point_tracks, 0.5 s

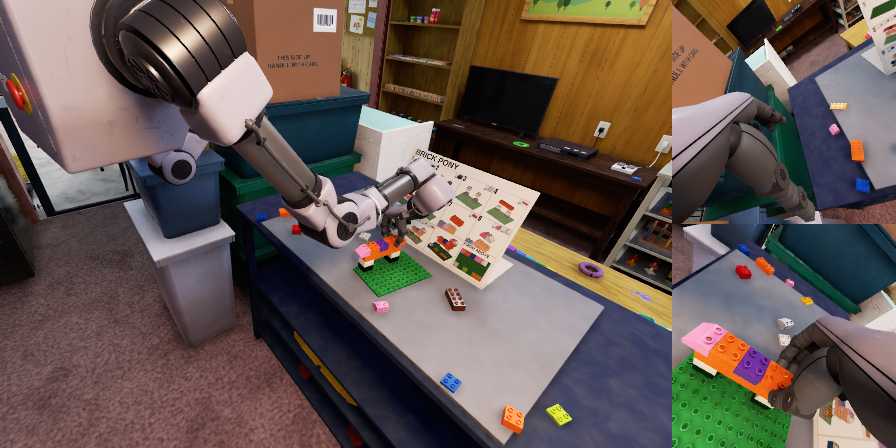R 165 45 968, -7 85 53, -49 -49 72, 26, tips 14 25 124, 22 66 125, 5 66 125, -12 43 56, -28 40 50. L -275 -331 1036, -5 84 53, -65 38 -66, 96, tips 15 12 123, 26 -105 124, 5 -106 125, -16 -106 122, -40 -102 103. Base. Camera 642, 5 -84 -53
0: (397.8, 202.3, 0.905)
1: (395.8, 242.3, 0.952)
2: (386.2, 234.1, 0.985)
3: (0.014, 0.025, 0.124)
4: (0.022, 0.066, 0.125)
5: (0.005, 0.066, 0.125)
6: (-0.012, 0.043, 0.056)
7: (-0.028, 0.040, 0.050)
10: (244.2, 76.7, 0.972)
11: (232.1, 121.1, 0.998)
12: (262.4, 114.9, 1.075)
13: (0.015, 0.012, 0.123)
14: (0.026, -0.105, 0.124)
15: (0.005, -0.106, 0.125)
16: (-0.016, -0.106, 0.122)
17: (-0.040, -0.102, 0.103)
base: (0.000, 0.000, 0.000)

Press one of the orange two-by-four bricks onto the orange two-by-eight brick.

0: (398.2, 201.6, 0.903)
1: (396.9, 242.3, 0.948)
2: (386.0, 233.0, 0.985)
3: (0.015, 0.021, 0.124)
4: (0.022, 0.071, 0.125)
5: (0.005, 0.071, 0.125)
7: (-0.027, 0.039, 0.051)
10: (244.1, 76.6, 0.972)
11: (231.9, 121.0, 0.998)
12: (262.3, 114.8, 1.074)
